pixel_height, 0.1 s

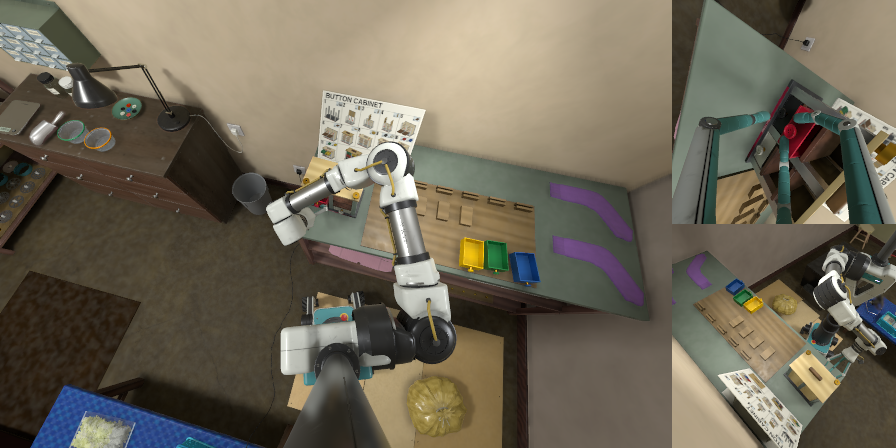R -82 949 429, 20 77 61, 24 -64 73, 39, tips 0 -31 200, 21 11 200, -20 12 199. Base. Camera 1030, 0 94 35, 100 0 0

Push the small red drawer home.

R316204080500500500501i501501500m500499500 B500500500
